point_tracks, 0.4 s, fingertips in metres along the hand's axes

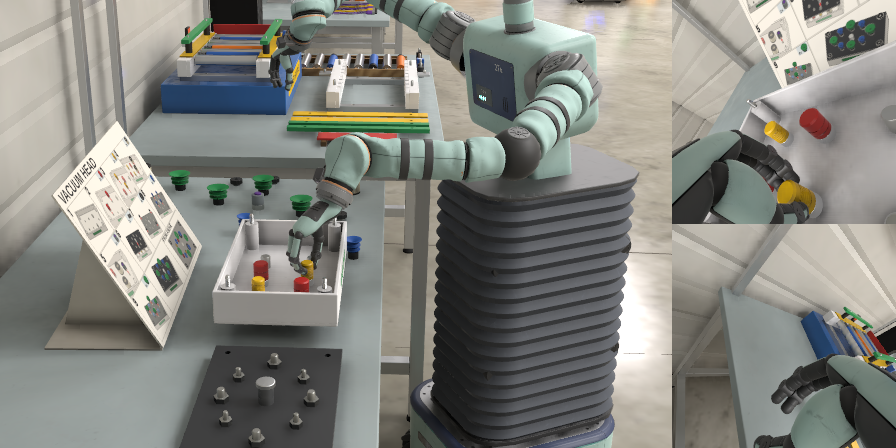R -130 -339 2305, 0 93 37, -58 -30 76, 31, tips 13 18 104, 20 61 105, 6 61 105. L -49 71 1629, 0 93 37, 69 -26 67, 15, tips 13 -26 104, 20 -53 105, 6 -54 105. Base. Camera 750, 0 -93 -37
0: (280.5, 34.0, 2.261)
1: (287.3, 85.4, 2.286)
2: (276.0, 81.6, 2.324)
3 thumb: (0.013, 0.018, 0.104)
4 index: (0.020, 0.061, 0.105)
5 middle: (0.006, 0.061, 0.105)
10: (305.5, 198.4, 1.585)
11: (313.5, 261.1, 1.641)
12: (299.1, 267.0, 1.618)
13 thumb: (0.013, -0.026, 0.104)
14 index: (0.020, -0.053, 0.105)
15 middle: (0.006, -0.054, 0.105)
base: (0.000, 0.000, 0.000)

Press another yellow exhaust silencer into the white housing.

0: (280.5, 34.0, 2.261)
1: (287.3, 85.5, 2.286)
2: (276.0, 81.6, 2.324)
10: (305.5, 202.1, 1.587)
11: (310.4, 265.9, 1.638)
12: (302.1, 269.3, 1.624)
13 thumb: (0.015, -0.050, 0.095)
14 index: (0.018, -0.041, 0.101)
15 middle: (0.004, -0.042, 0.100)
